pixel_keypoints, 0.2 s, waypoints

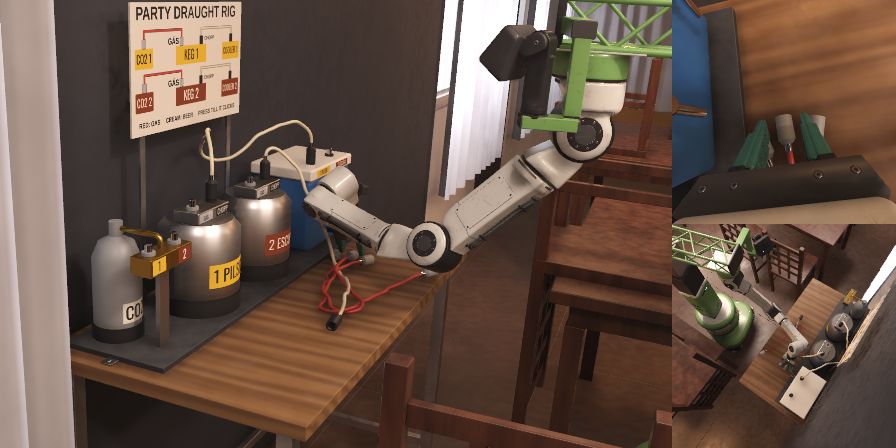R 42 61 2053, 16 68 72, 92 16 -36, 44. Camera 696, 6 -95 -29

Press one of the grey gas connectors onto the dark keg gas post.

R508487500504531500527538500
